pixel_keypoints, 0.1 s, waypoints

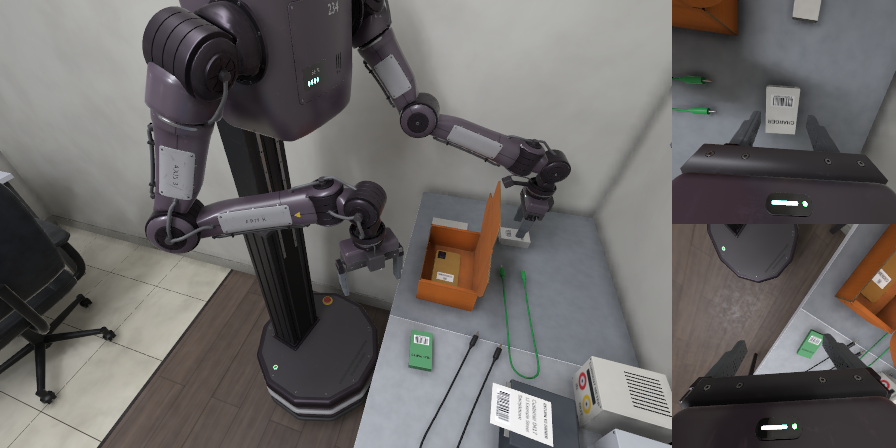R 79 125 736, 12 77 62, 95 -27 15, 110. L 547 5 995, -3 73 68, 30 -65 70, 66. Base. Camera 753, -5 -75 -66

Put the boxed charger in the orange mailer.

R531523499 L694473526676505520679531528 B500500500
